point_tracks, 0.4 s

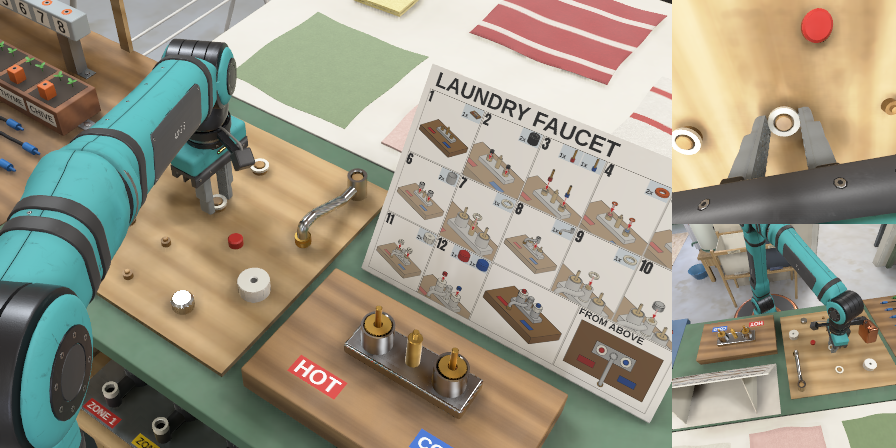R -178 -39 1204, 0 69 72, -58 59 -56, 29. Camera 873, 0 -69 -72
0: (206.4, 134.5, 1.118)
1: (226.2, 187.2, 1.218)
2: (204.3, 206.0, 1.191)

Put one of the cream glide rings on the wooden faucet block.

0: (204.6, 117.0, 1.095)
1: (222.4, 174.5, 1.192)
2: (205.2, 188.8, 1.171)
